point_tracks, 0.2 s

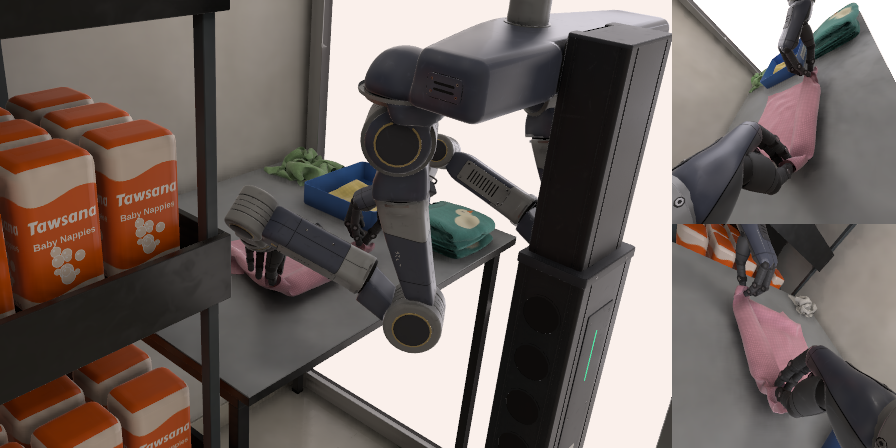R 57 31 1544, -16 87 46, -99 -15 -7, 0, tips 16 44 122, 22 56 126, 4 54 124, -13 51 122, -28 53 109. L -115 99 1382, -8 84 54, -15 52 -84, 0, tips 15 -44 122, 21 -58 125, 4 -59 125, -13 -53 122, -28 -55 110. Base. Camera 1560, 6 -90 -44
0: (374.3, 185.2, 1.489)
1: (368.1, 238.8, 1.545)
2: (358.4, 237.4, 1.543)
3: (0.016, 0.044, 0.122)
4: (0.022, 0.056, 0.126)
5: (0.004, 0.054, 0.124)
6: (-0.013, 0.051, 0.122)
7: (-0.028, 0.053, 0.109)
10: (274.3, 222.2, 1.318)
11: (270.7, 280.8, 1.374)
12: (273.1, 274.4, 1.391)
13: (0.015, -0.044, 0.122)
14: (0.021, -0.058, 0.125)
15: (0.004, -0.059, 0.125)
16: (-0.013, -0.053, 0.122)
17: (-0.028, -0.055, 0.110)
base: (0.000, 0.000, 0.000)

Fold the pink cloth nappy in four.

0: (376.9, 192.2, 1.490)
1: (371.1, 246.3, 1.543)
2: (361.4, 244.9, 1.542)
3: (0.017, 0.056, 0.117)
4: (0.020, 0.045, 0.121)
5: (0.005, 0.052, 0.123)
6: (-0.013, 0.052, 0.122)
10: (274.3, 230.5, 1.317)
11: (273.1, 289.3, 1.373)
12: (274.9, 282.7, 1.389)
13: (0.017, -0.053, 0.118)
14: (0.020, -0.049, 0.122)
15: (0.004, -0.053, 0.123)
16: (-0.013, -0.054, 0.122)
